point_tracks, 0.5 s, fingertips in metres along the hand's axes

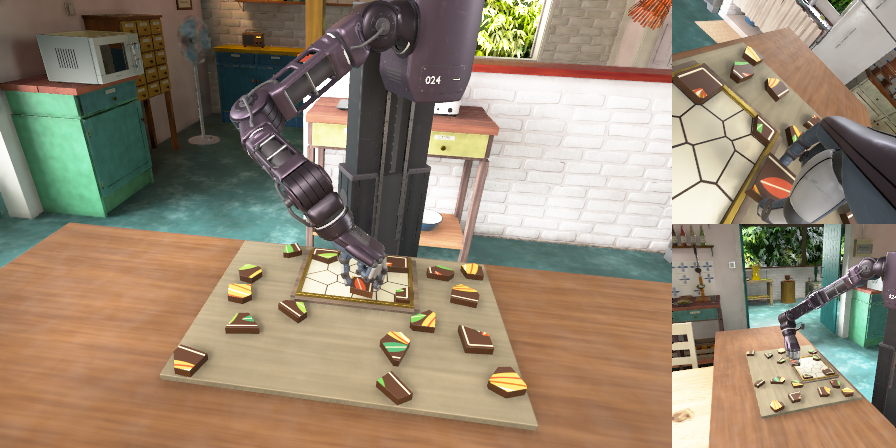R 47 102 713, -4 88 47, 99 10 -11, 24, tips 13 14 104, 13 63 105, 6 38 53, -9 34 48, -18 35 43. Base. Camera 497, 4 -88 -48
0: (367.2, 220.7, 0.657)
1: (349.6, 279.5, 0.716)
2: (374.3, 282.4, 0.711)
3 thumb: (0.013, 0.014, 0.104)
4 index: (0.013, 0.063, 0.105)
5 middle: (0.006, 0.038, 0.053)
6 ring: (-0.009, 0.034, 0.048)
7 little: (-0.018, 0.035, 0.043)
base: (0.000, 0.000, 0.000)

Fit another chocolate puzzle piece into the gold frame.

0: (403.6, 207.8, 0.733)
1: (389.2, 262.4, 0.791)
2: (403.9, 263.7, 0.789)
3 thumb: (0.013, 0.027, 0.102)
4 index: (0.014, 0.051, 0.102)
6 ring: (-0.009, 0.035, 0.048)
